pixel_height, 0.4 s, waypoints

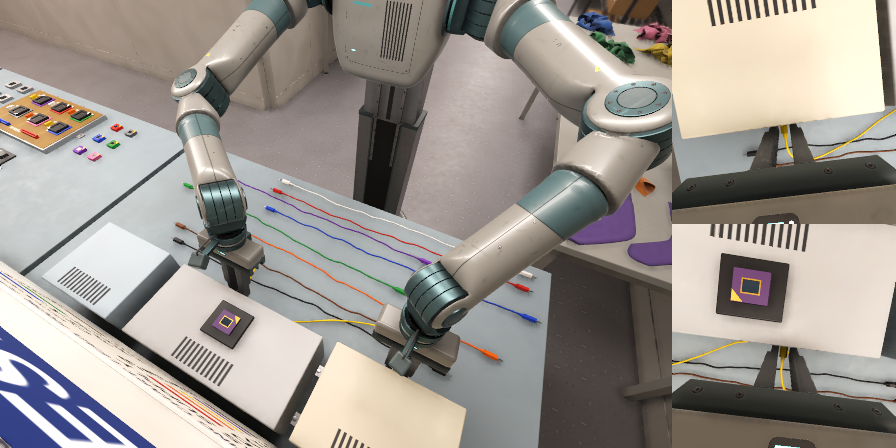R -217 646 314, -9 98 -16, -89 -1 46, 19. L 122 644 140, -8 98 -17, -89 0 46, 20. Base. Camera 729, 1 78 62, 100 -1 0

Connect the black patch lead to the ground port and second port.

R230267112500526500500 L404359115500473500500 B499500500
